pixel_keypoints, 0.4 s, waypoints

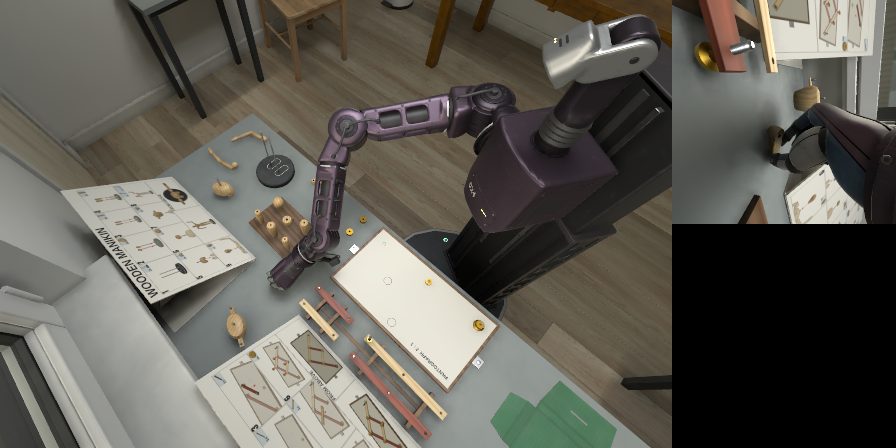R -158 149 906, -53 19 83, -46 76 -46, 5, tips 12 26 105, 13 52 106, 5 36 63, -8 33 56, -18 33 50. Base. Camera 1606, -2 -46 -89

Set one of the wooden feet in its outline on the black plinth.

R469571504449577496447585500t501507498i501491498m500500497r500500497l501500498 B500500500
